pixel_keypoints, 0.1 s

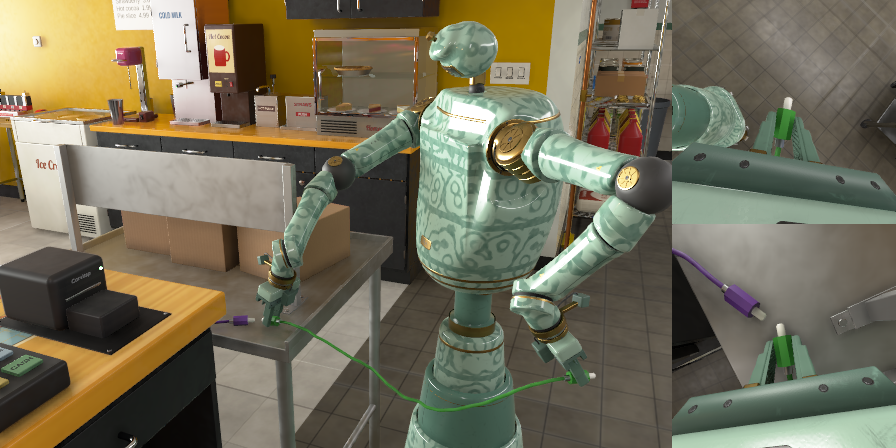R -168 246 1541, -24 84 48, 59 -26 76, 23. L 481 300 1182, 54 77 34, 14 32 -94, 23. Base. Camera 750, -2 -95 -33

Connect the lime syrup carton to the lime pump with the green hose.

R444580498432638503437633492 L704659492732728501727720483 B500500500
